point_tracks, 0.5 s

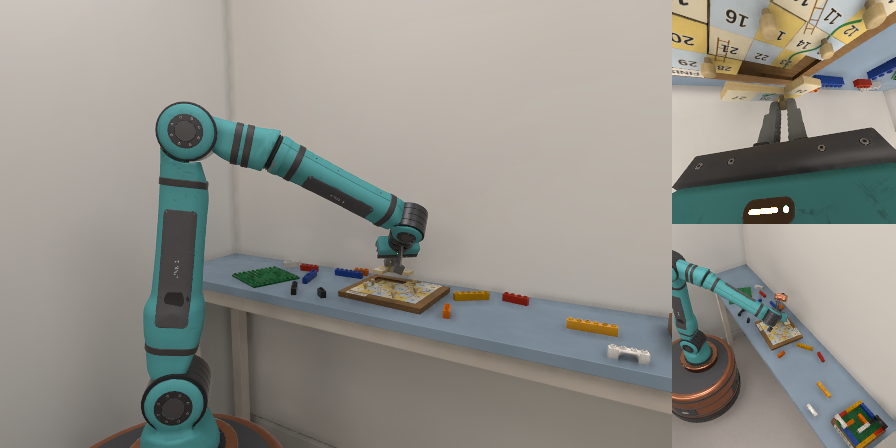R 159 112 1208, -10 51 85, -99 2 -13, 11. Camera 373, 0 -99 -15
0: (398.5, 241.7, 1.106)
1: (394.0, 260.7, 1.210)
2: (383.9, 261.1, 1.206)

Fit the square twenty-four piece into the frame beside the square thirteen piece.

0: (394.3, 249.7, 1.129)
1: (386.2, 267.5, 1.233)
2: (379.8, 267.9, 1.229)
